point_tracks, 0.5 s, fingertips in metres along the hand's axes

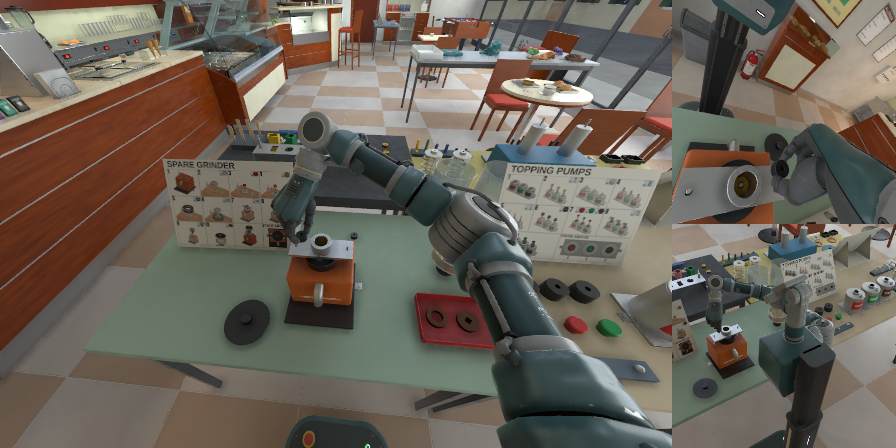R -81 24 521, 0 69 72, -58 59 -56, 10, tips 15 30 124, 16 64 125, 6 45 63, -10 42 56, -22 41 51. Base. Head 6 46. Camera 636, 0 -69 -72
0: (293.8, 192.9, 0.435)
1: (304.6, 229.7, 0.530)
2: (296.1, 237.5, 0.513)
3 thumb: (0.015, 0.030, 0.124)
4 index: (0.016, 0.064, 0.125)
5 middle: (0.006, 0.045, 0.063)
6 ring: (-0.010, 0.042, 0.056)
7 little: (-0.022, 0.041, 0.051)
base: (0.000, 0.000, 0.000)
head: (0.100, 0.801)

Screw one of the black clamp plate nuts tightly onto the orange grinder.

0: (327.5, 189.5, 0.433)
1: (327.8, 228.3, 0.525)
2: (330.3, 234.3, 0.512)
3 thumb: (0.018, 0.048, 0.118)
4 index: (0.018, 0.047, 0.119)
7 little: (-0.021, 0.041, 0.051)
